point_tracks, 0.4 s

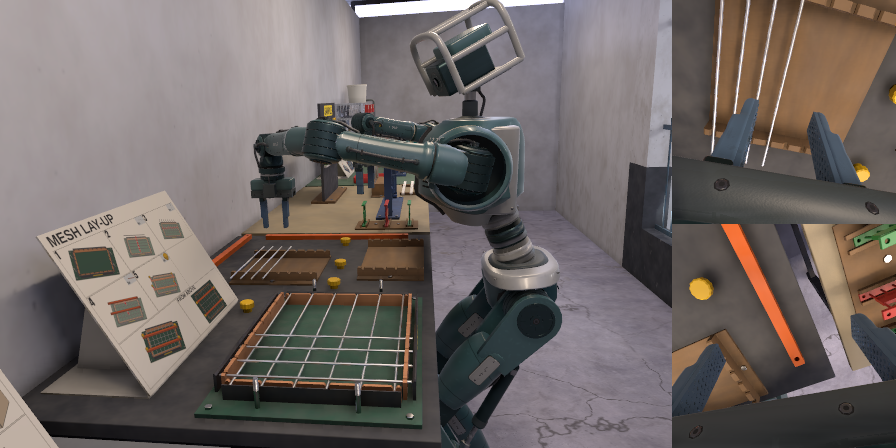R 98 -119 1755, 5 97 22, 34 -23 91, 110. L -162 -2 1449, 5 97 22, 99 -1 -16, 44. Base. Camera 436, -5 -97 -22
0: (363.5, 149.5, 1.728)
1: (359.0, 189.9, 1.695)
2: (370.5, 183.2, 1.814)
10: (271.6, 178.0, 1.422)
11: (286.5, 222.0, 1.444)
12: (263.5, 222.4, 1.454)
base: (0.000, 0.000, 0.000)

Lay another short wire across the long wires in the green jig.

0: (363.5, 149.5, 1.728)
1: (359.0, 189.9, 1.695)
2: (370.6, 183.2, 1.814)
10: (272.3, 186.7, 1.426)
11: (282.1, 230.6, 1.450)
12: (268.4, 230.6, 1.456)
